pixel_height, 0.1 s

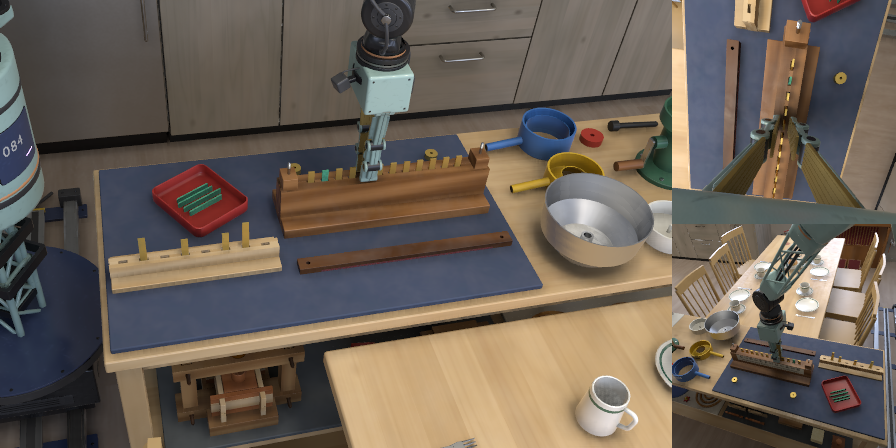R 132 960 1155, 0 100 0, -25 0 97, 18. Base. Camera 1081, 5 69 72, 100 -8 0

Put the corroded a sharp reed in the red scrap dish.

R366155146 B500500500
